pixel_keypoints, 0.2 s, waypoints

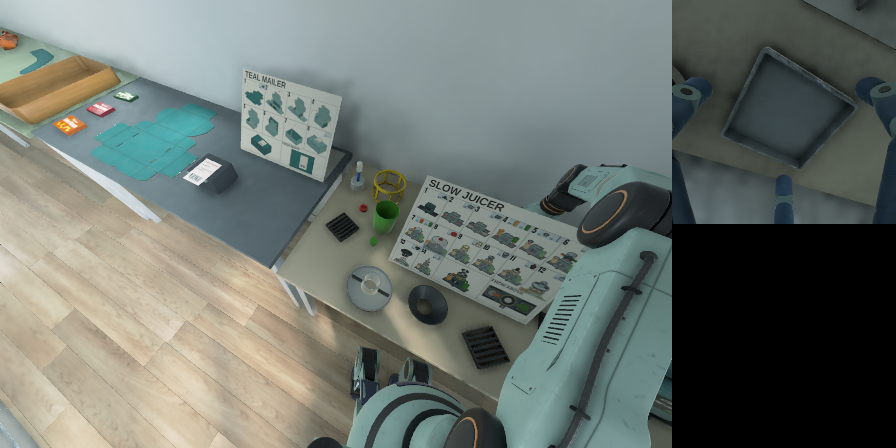R 618 35 769, 1 54 84, -81 -49 32, 128, tips 0 -72 146, 62 36 147, -62 36 146. Base. Camera 1462, 0 -53 -85

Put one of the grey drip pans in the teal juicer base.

R701487514700534512652499514t500499501i500500500m500500500 B500500500
